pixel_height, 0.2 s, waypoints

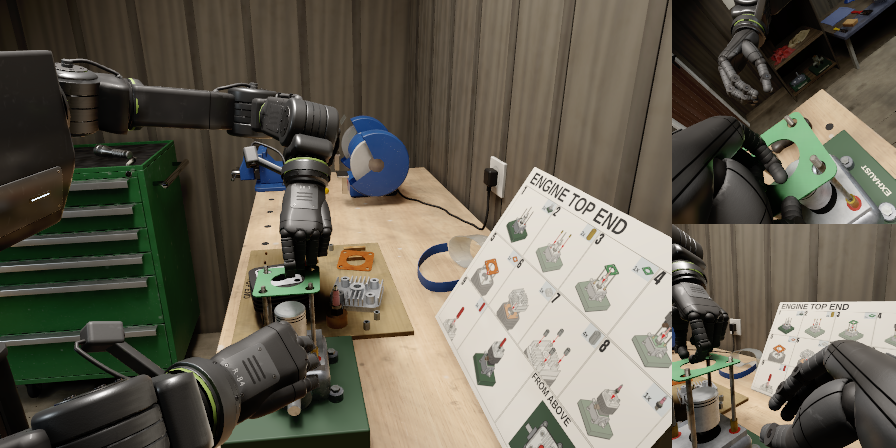R -73 287 400, -4 63 78, 87 -36 34, 11, tips 13 27 105, 18 51 105, 3 51 105, -10 52 102, -23 53 92. L -69 283 575, -12 99 0, -7 -1 100, 7, tips 15 -25 91, 15 -51 92, 5 -38 54, -8 -35 49, -18 -34 44. Base. Camera 462, -1 35 94, 100 4 0

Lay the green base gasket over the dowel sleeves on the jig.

R270356175i500501500m500500500r500500500l500500500 L290277172500500500493t500497499i501504498m500500500r500501500l500500500 B500500500
